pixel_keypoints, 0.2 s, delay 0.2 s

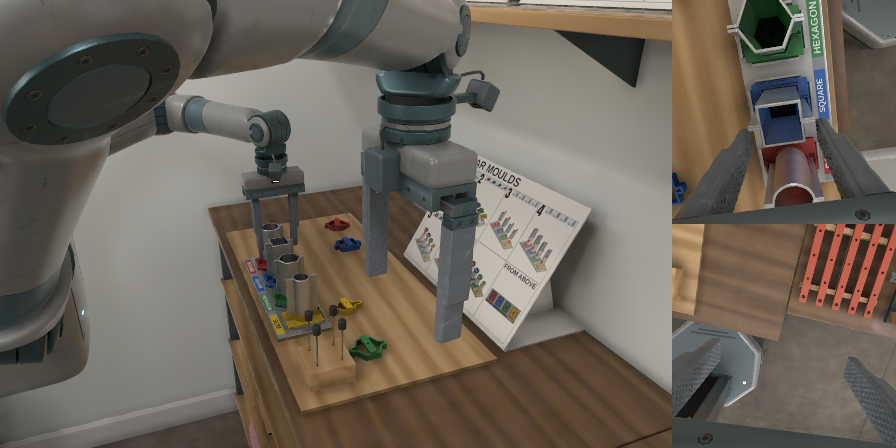R 75 72 566, 2 91 41, 42 36 -83, 128. L -133 40 1233, 2 91 41, -94 15 -30, 66. Base. Camera 638, -2 -91 -41

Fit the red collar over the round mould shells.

R575439500537556500613656500 L439422498424502496461492500 B500500500
